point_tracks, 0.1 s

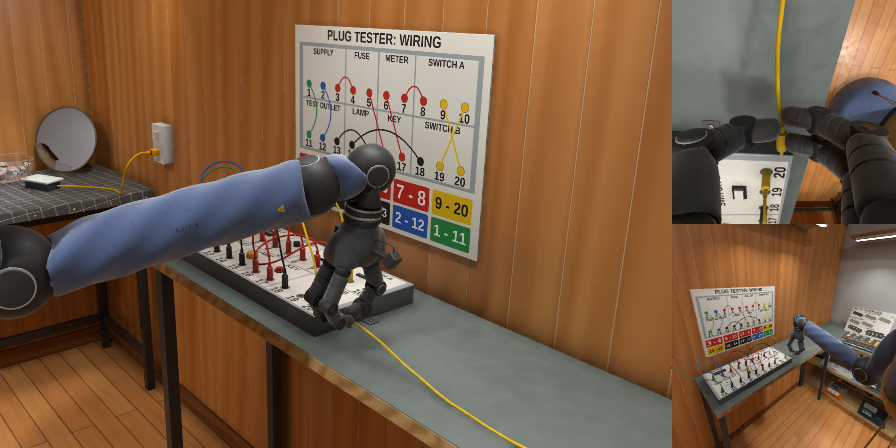R 13 159 1158, -15 92 36, -74 13 -66, 1, tips 0 -15 158, 15 6 160, -15 12 160. Base. Camera 546, 1 -95 -30
0: (354.3, 253.5, 1.115)
1: (347.4, 318.0, 1.165)
2: (337.9, 320.9, 1.151)
3: (0.000, -0.015, 0.158)
4: (0.015, 0.006, 0.160)
5: (-0.015, 0.012, 0.160)
base: (0.000, 0.000, 0.000)

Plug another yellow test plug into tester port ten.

0: (350.3, 236.1, 1.117)
1: (344.7, 302.4, 1.164)
2: (336.2, 305.2, 1.150)
3: (0.000, -0.013, 0.157)
4: (0.015, 0.005, 0.159)
5: (-0.015, 0.010, 0.159)
